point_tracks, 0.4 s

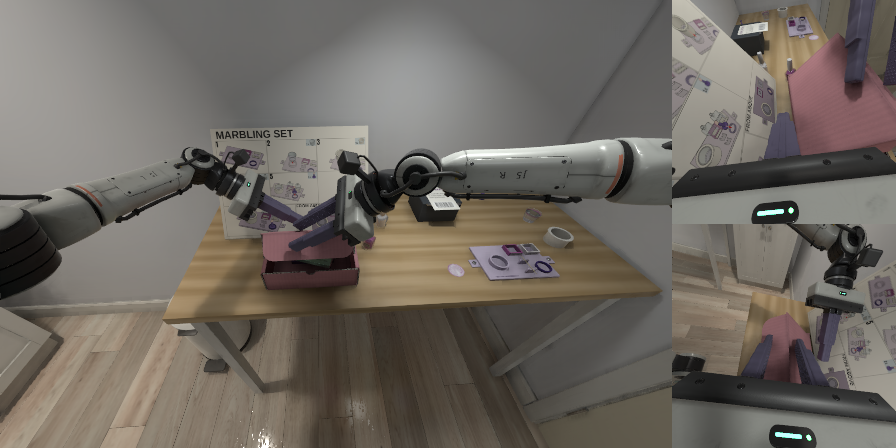R -76 22 476, -76 38 53, 5 -77 63, 42. L -99 -10 614, 77 44 47, 8 66 -74, 0. Base. Head -4 42. Camera 489, 0 -74 -67
0: (343.6, 209.8, 0.413)
1: (295.5, 246.4, 0.457)
2: (300.2, 222.0, 0.496)
10: (255.5, 197.1, 0.558)
11: (297.4, 221.8, 0.607)
12: (297.7, 216.9, 0.621)
base: (0.000, 0.000, 0.000)
head: (-0.070, 0.734)

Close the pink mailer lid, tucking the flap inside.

0: (343.5, 214.5, 0.416)
1: (296.1, 248.7, 0.464)
2: (300.5, 223.5, 0.501)
10: (261.3, 204.2, 0.565)
11: (302.2, 227.8, 0.615)
12: (302.4, 222.7, 0.630)
head: (-0.072, 0.734)
